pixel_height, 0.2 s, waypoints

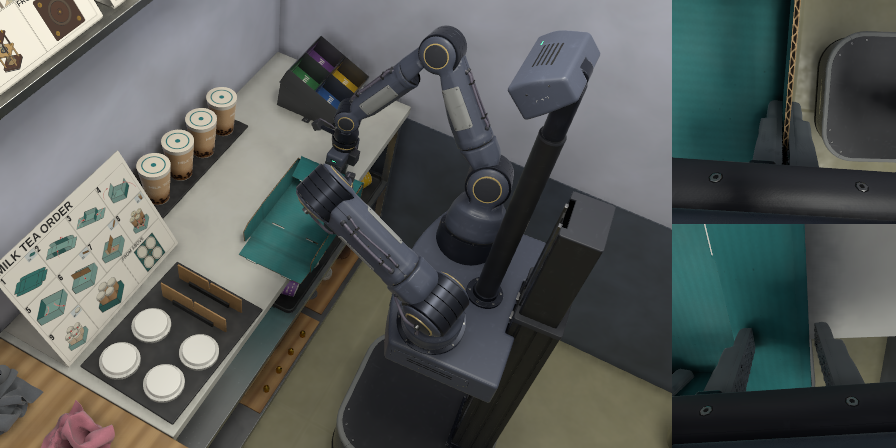R 136 1501 1396, -4 100 -5, 46 7 89, 48. L 140 1544 1247, 10 97 24, 89 2 -46, 2. Base. Camera 1564, 7 77 63, 100 -9 0

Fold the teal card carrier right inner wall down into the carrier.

R337177061502500499505 L337229020500500500498
